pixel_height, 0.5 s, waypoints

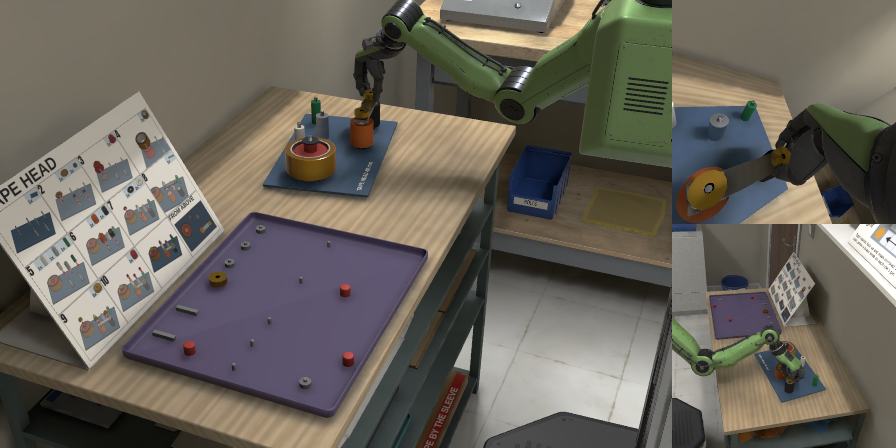R 61 820 1831, 0 100 0, -48 0 88, 23, tips 12 26 124, 24 63 126, 7 64 125, -11 43 56. Base. Camera 918, -1 54 84, 100 2 0

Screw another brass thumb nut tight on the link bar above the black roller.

R369091098492531522485t511530489i497484494m499485494r500500500 B500500500
